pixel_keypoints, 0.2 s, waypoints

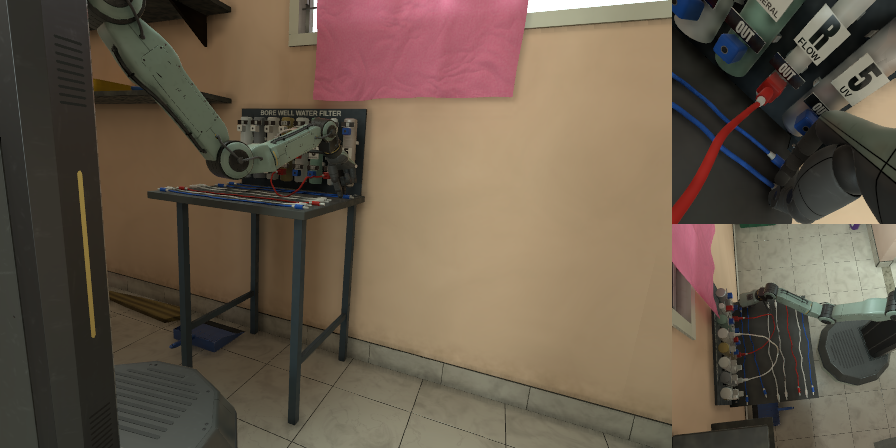R 22 -116 1325, 12 96 24, 42 -27 86, 0, tips 20 44 149, 21 69 151, 8 53 90, -13 49 79. Base. Camera 887, 5 -98 -20

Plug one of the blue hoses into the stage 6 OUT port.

R499406503509455494511453494t499499500i500500500m500500500r500499501 B500500500
